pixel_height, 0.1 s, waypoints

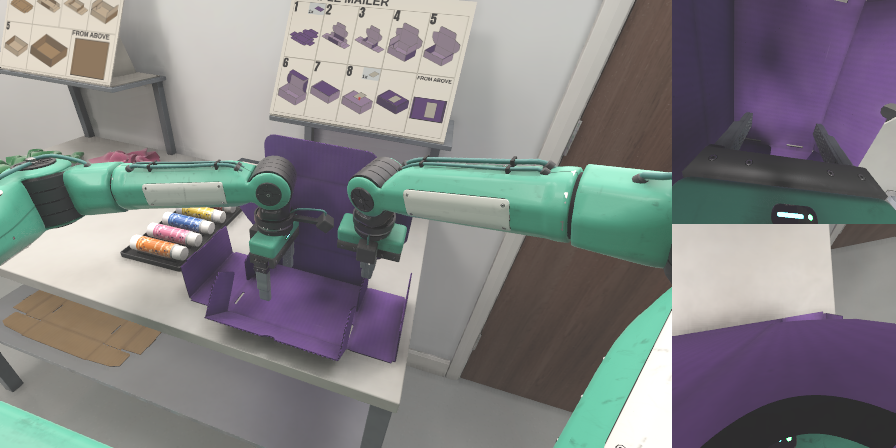R 91 435 498, 6 98 20, 96 0 -29, 0. L -84 467 503, 0 100 1, -30 1 -95, 90. Base. Camera 521, 4 55 83, 100 -7 0

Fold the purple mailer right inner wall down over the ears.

R367272080500500500500 L264259107499500500500 B500500500
